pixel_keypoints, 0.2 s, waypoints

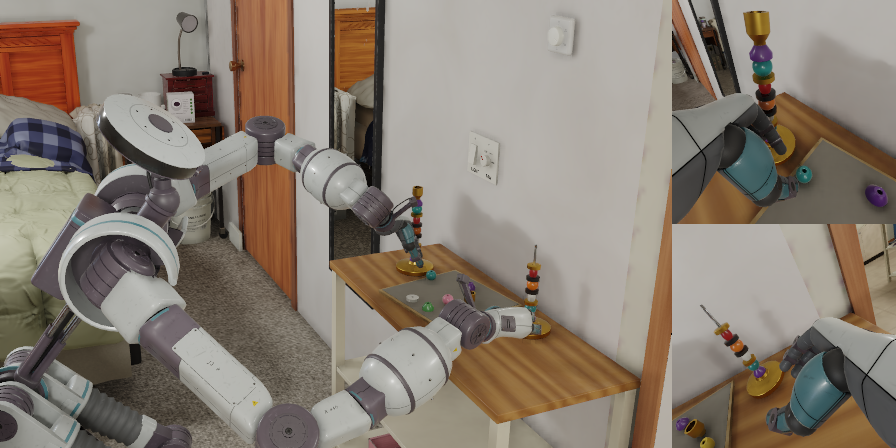R 389 228 1969, 5 18 98, 100 3 -5, 59, tips 22 19 153, 30 98 155, 6 98 154. L 227 91 2355, 49 83 27, -4 34 -94, 21, tips 21 -29 153, 22 -87 155, 8 -54 93. Base. Camera 1787, 0 -94 -34

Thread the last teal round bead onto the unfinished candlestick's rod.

R674640500t500500500i500500500m500501500 L568499501589558499588548503t500500500i500500500m500500500 B500500500
